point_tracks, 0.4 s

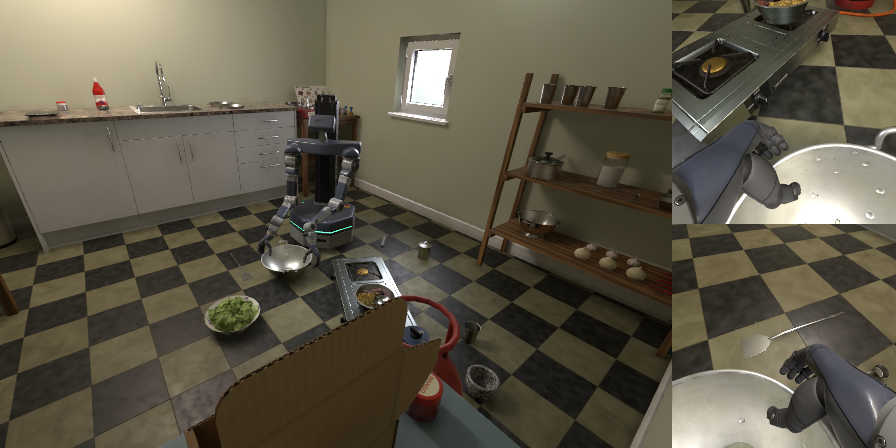R -473 208 2124, 18 98 -7, -95 19 26, 50, tips 15 14 124, 21 79 125, 4 80 125, -13 80 122, -28 82 109. L -176 257 2040, -47 87 11, -84 -49 24, 50, tips 15 -14 124, 21 -79 126, 4 -80 125, -13 -80 122, -28 -82 109. Base. Camera 1241, 3 -90 -44
0: (261.7, 236.4, 2.132)
1: (269.2, 253.1, 2.115)
2: (259.9, 254.8, 2.133)
3: (0.015, 0.014, 0.124)
4: (0.021, 0.079, 0.125)
5: (0.004, 0.080, 0.125)
6: (-0.013, 0.080, 0.122)
7: (-0.028, 0.082, 0.109)
10: (316.5, 246.8, 2.027)
11: (303.3, 260.1, 2.048)
12: (312.2, 265.7, 2.031)
13: (0.015, -0.014, 0.124)
14: (0.021, -0.079, 0.126)
15: (0.004, -0.080, 0.125)
16: (-0.013, -0.080, 0.122)
17: (-0.028, -0.082, 0.109)
base: (0.000, 0.000, 0.000)

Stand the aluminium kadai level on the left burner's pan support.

0: (261.9, 236.6, 2.133)
1: (269.4, 253.4, 2.116)
2: (260.1, 255.1, 2.134)
10: (316.3, 247.0, 2.028)
11: (303.2, 260.3, 2.049)
12: (312.1, 265.9, 2.032)
17: (-0.028, -0.081, 0.109)
